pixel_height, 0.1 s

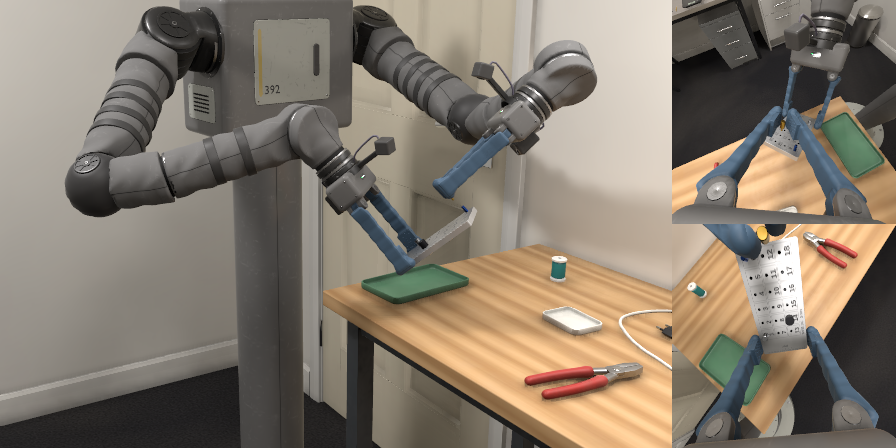R 116 407 1225, 64 75 -14, -28 7 -96, 69. L 168 292 1199, -72 66 -20, -5 24 97, 7. Camera 522, 0 28 96, 100 0 0

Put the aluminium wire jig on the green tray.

R404248122490491494490 L445190222500500500501
